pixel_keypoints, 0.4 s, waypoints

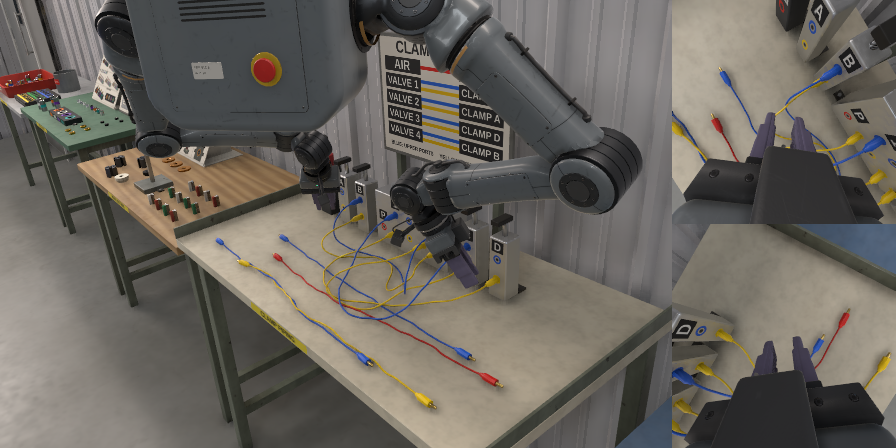R 261 101 1172, 56 78 27, -22 45 -87, 25. L -26 -54 1546, 13 56 82, 99 -5 -12, 25. Base. Camera 774, -9 -89 -44

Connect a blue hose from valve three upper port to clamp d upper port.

R596555498631628477620646483 L453435562459475562444480551 B500500500
